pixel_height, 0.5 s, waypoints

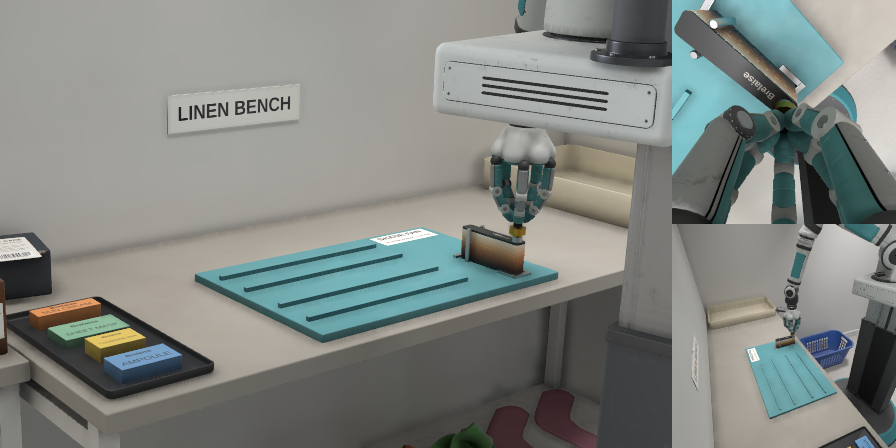R 320 474 1810, 0 100 0, 48 0 -88, 7, tips 0 -11 147, 12 -4 147, 7 9 147, -7 10 147, -11 -4 147. Camera 596, 1 27 96, 100 -3 0

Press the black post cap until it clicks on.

R518220108500500500493t500503499i496501498m498498498r502497499l503501499
